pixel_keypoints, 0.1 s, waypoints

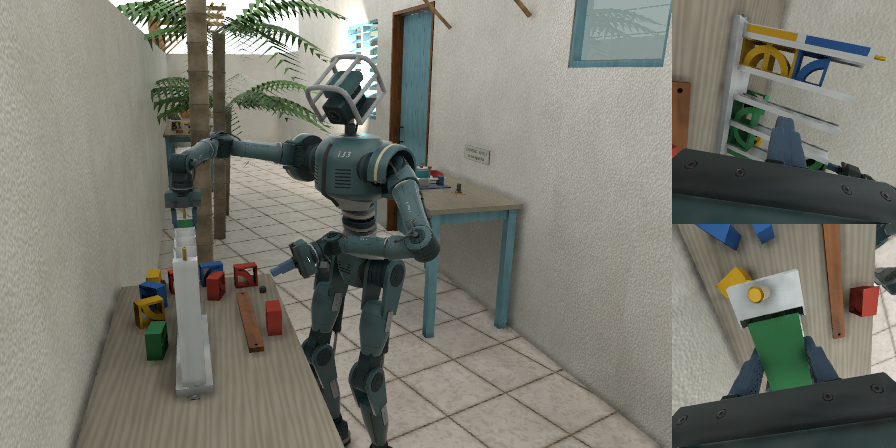R -485 12 1757, -2 96 29, 97 -6 25, 48. L -186 147 1668, -87 41 -27, -30 -88 -37, 0. Base. Camera 865, 0 -96 -27

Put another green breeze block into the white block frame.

R348468507342522507360520506 L455534520419553524422561524 B500500500
